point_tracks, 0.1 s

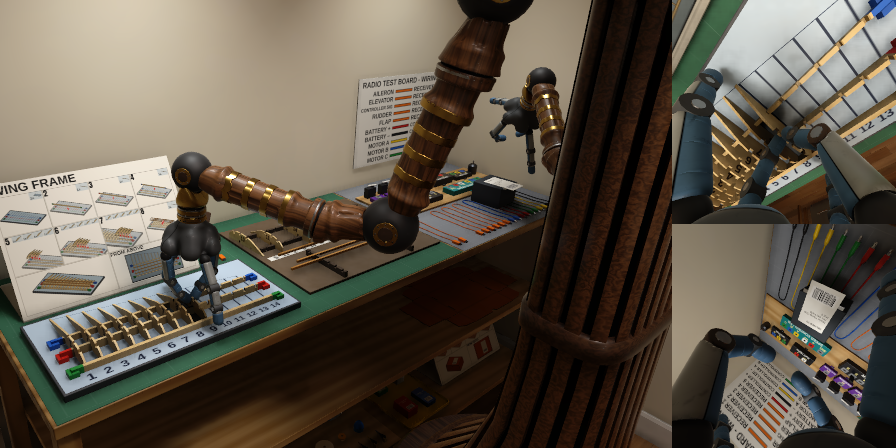R 583 -290 1919, -5 44 90, -95 26 -18, 37, tips 0 -29 163, 146 0 157, 0 28 163, -146 0 158. L -320 156 1263, -10 93 36, 74 -17 65, 0, tips 0 8 177, 116 0 177, 0 -8 178, -116 0 177. Base. Camera 1483, 5 -91 -40
0: (521.2, 114.5, 1.811)
1: (516.6, 134.4, 1.924)
2: (501.4, 138.4, 1.914)
3: (0.000, -0.029, 0.163)
4: (0.146, 0.000, 0.157)
5: (0.000, 0.028, 0.163)
6: (-0.146, 0.000, 0.158)
10: (190.4, 244.1, 1.219)
11: (193.8, 292.6, 1.269)
12: (185.6, 294.9, 1.257)
13: (0.000, 0.008, 0.177)
14: (0.116, 0.000, 0.177)
15: (0.000, -0.008, 0.178)
16: (-0.116, 0.000, 0.177)
base: (0.000, 0.000, 0.000)

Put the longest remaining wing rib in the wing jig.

10: (190.8, 245.0, 1.222)
11: (194.4, 293.4, 1.272)
12: (186.0, 295.7, 1.259)
13: (0.000, -0.020, 0.155)
15: (0.000, 0.034, 0.141)
